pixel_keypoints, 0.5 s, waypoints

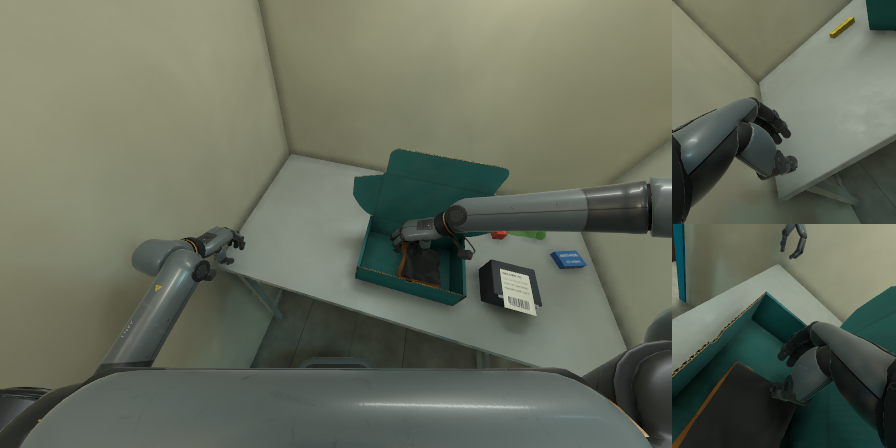R 217 78 684, 0 58 81, -95 -25 18, 35, tips 17 21 123, 26 73 124, 6 73 125, -13 40 66. L -303 86 667, 3 51 86, -28 83 -48, 30, tips 17 -24 124, 26 -70 124, 6 -70 124, -15 -70 121. Base. Head 0 54. Camera 684, 0 -58 -81

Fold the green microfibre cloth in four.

R580481378579527394556518398t500500500i500500500m500500500r500500500 L378513500393555497403528503t500499500i500501500m500500500r500501500
